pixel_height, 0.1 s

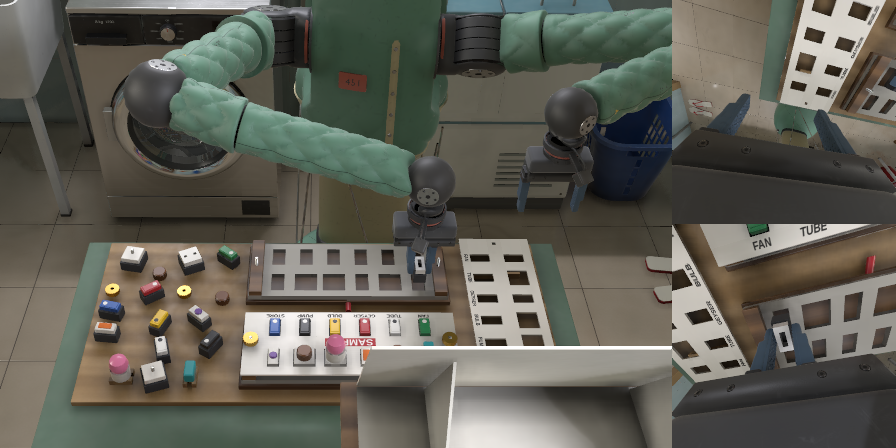R 177 1152 1121, -1 100 0, -100 -1 -2, 23. L 414 1050 1187, 0 100 0, -100 0 -2, 90. Base. Camera 1232, 1 68 73, 100 -2 0

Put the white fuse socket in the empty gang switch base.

R419269067501501499491 L547203181 B500500500
